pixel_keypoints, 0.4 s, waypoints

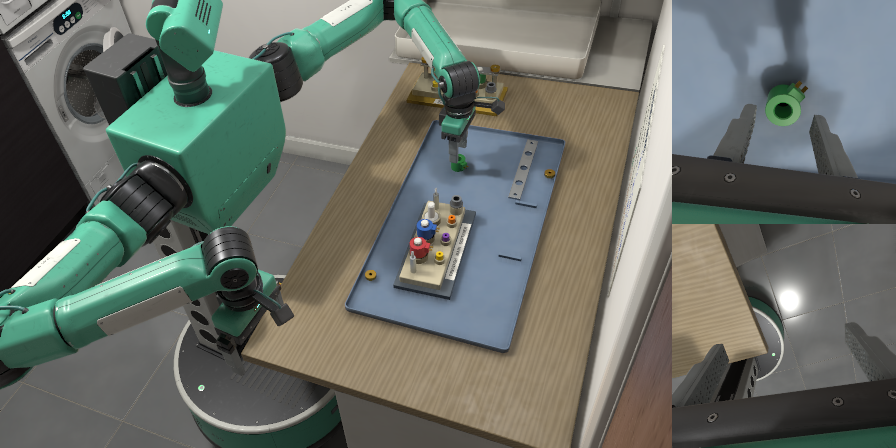R -129 192 1109, 11 68 72, -49 67 -56, 110. L 303 -183 1653, 12 69 72, -45 68 -58, 51. Base. Camera 1161, -12 -68 -72

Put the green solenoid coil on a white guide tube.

R407605500 L622340508617410507624384508 B500500500
